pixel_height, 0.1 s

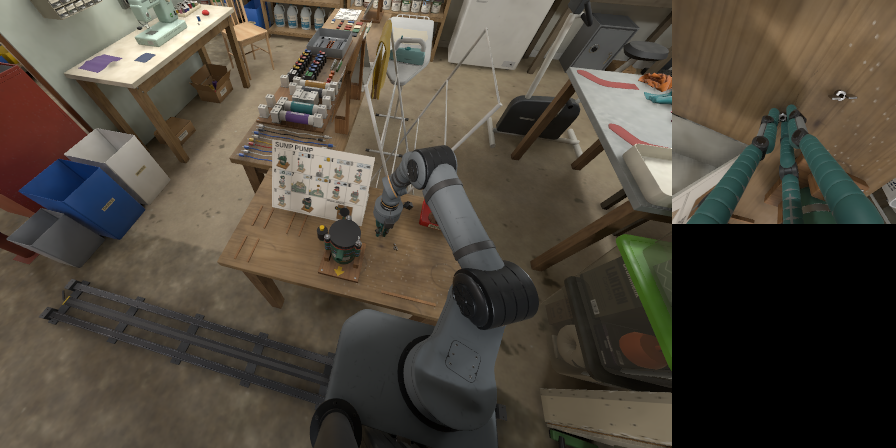R 192 901 535, 0 100 0, 85 0 -52, 15. Base. Head 15 57. Camera 915, 0 84 54, 100 0 0

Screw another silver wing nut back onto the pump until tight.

R380231016500500500485 B500500500
